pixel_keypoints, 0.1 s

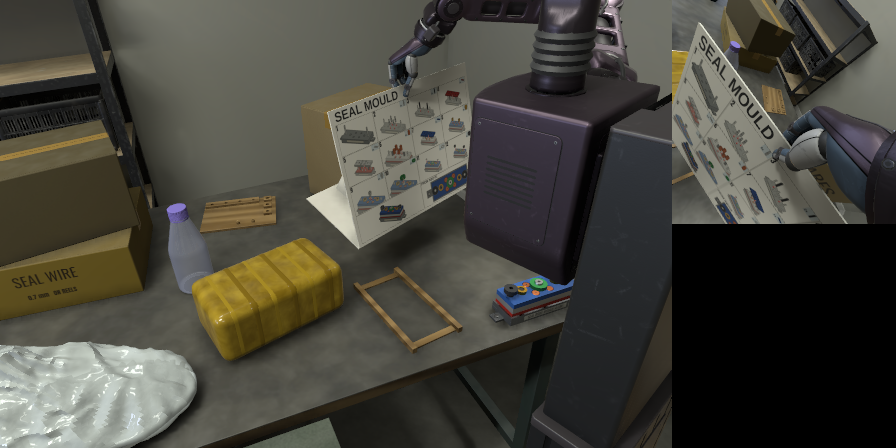R 149 -286 1036, 10 87 49, -84 -18 51, 0, tips 14 36 103, 18 47 105, 5 43 104, -11 39 101, -24 42 92. Base. Camera 741, -7 -85 -52

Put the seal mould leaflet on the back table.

R571225531576310528569308530t500537475i497471482m499488492r501495497l500500500 B500500500
